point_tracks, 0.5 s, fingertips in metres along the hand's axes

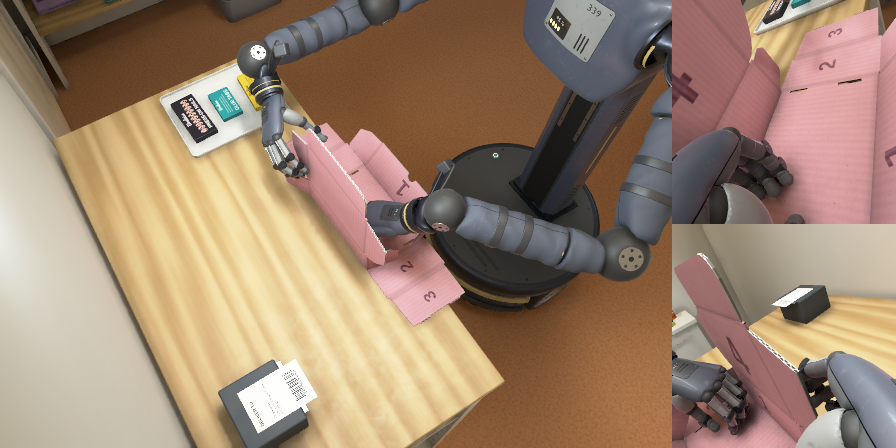R -49 -143 1207, 77 57 28, -41 78 -48, 76, tips 15 1 125, 22 92 125, 4 93 125, -13 93 122, -27 92 108. L 93 11 1236, 0 41 91, 95 29 -13, 26, tips 16 -31 122, 21 -73 125, 4 -70 124, -12 -75 121, -28 -77 109. Base. Camera 1891, -1 -47 -88
0: (262.7, 114.8, 1.173)
1: (320.7, 135.1, 1.230)
2: (300.3, 169.6, 1.184)
3 thumb: (0.015, 0.001, 0.125)
4 index: (0.022, 0.092, 0.125)
5 middle: (0.004, 0.093, 0.125)
6 ring: (-0.013, 0.093, 0.122)
7 little: (-0.027, 0.092, 0.108)
10: (385.0, 203.1, 1.126)
11: (391.0, 231.8, 1.233)
12: (369.7, 225.3, 1.239)
13 thumb: (0.016, -0.031, 0.122)
14 index: (0.021, -0.073, 0.125)
15 middle: (0.004, -0.070, 0.124)
16 ring: (-0.012, -0.075, 0.121)
17 little: (-0.028, -0.077, 0.109)
base: (0.000, 0.000, 0.000)

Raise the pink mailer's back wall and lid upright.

0: (263.8, 110.5, 1.190)
1: (309.1, 147.7, 1.266)
2: (281.4, 174.8, 1.193)
3 thumb: (0.015, -0.005, 0.125)
4 index: (0.021, 0.099, 0.125)
5 middle: (0.004, 0.098, 0.125)
6 ring: (-0.013, 0.100, 0.122)
7 little: (-0.028, 0.099, 0.106)
10: (385.2, 207.5, 1.139)
11: (394.6, 236.2, 1.244)
12: (368.0, 228.2, 1.252)
13 thumb: (0.015, -0.021, 0.125)
15 middle: (0.004, -0.073, 0.125)
